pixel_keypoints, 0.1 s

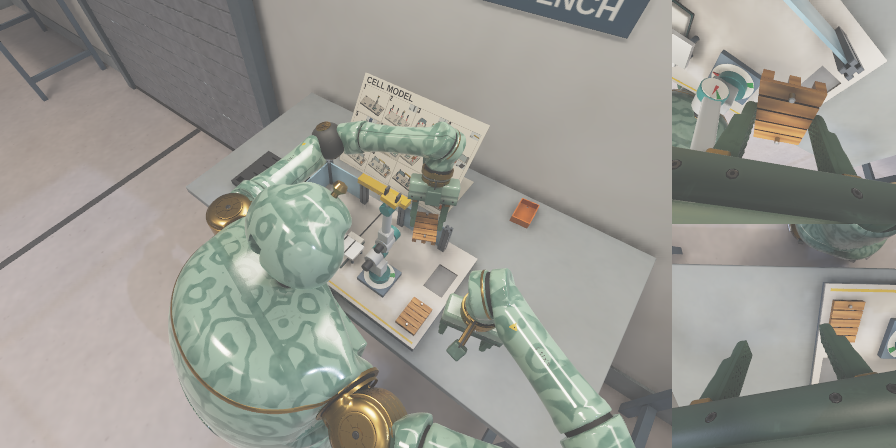R 259 229 742, 6 57 82, -90 -33 29, 72. L 224 -3 899, -3 81 58, 97 16 -18, 55. Base. Camera 909, -7 -57 -82

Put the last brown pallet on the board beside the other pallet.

R640634500648680500603652500 L619460472618529473592517478 B500500500
